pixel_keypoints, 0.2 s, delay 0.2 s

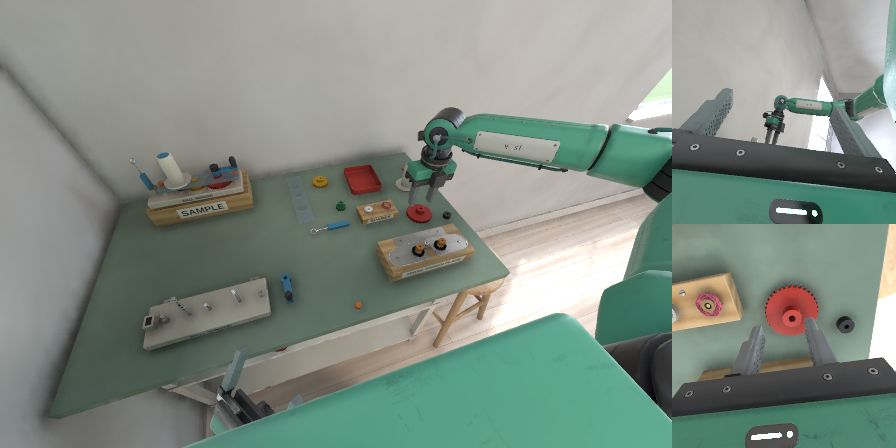R 236 -69 708, 0 66 75, 96 -22 20, 45. L -108 238 390, 36 -93 -12, 80 37 -47, 110. Base. Head -17 48. Camera 546, 0 -67 -74

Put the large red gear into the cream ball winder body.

R597421537574475532594468532 L405825500 B500500500 E501500
